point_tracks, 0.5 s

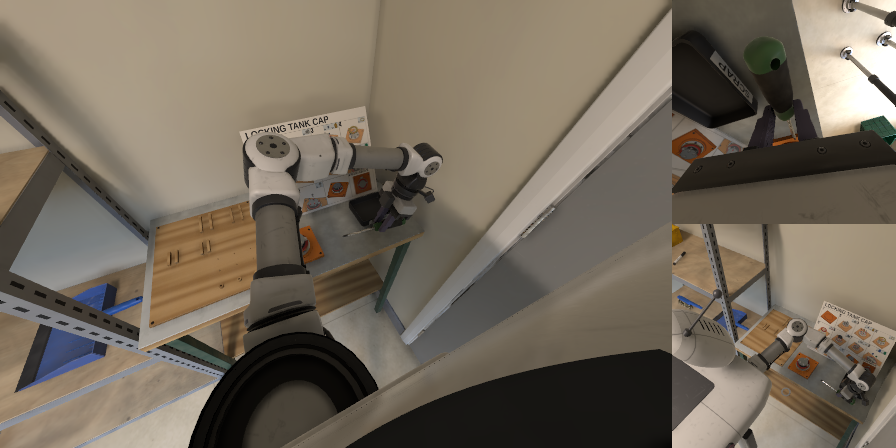R 137 0 685, -34 69 64, 28 73 -62, 26. Base. Camera 1388, 0 -65 -76
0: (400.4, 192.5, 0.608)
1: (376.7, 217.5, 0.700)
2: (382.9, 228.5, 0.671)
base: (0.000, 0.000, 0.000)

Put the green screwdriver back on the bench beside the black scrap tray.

0: (399.3, 202.7, 0.639)
1: (377.6, 228.2, 0.722)
2: (380.2, 232.9, 0.710)
